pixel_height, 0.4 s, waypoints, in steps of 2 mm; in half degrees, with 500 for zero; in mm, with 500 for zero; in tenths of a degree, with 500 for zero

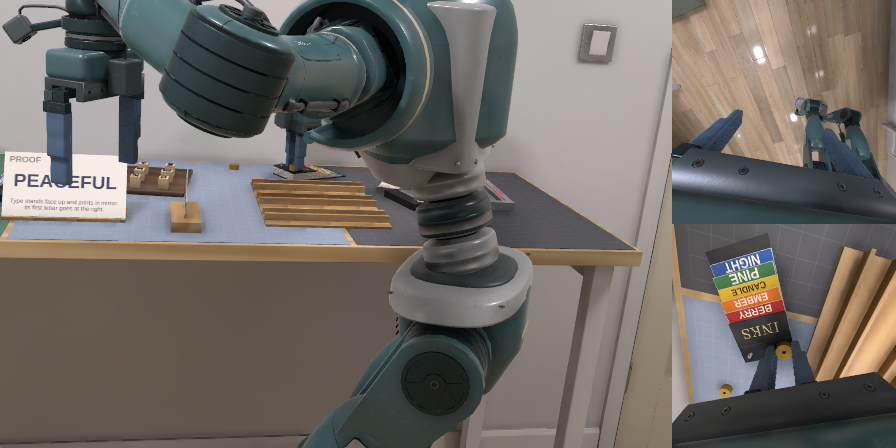R -55 405 1787, 0 100 0, 60 0 -80, 21. L -240 220 900, 0 100 0, 34 0 94, 110. Base. Camera 1264, 2 29 96, 100 -8 0

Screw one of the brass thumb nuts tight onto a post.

R294163428500571499479 L096161522
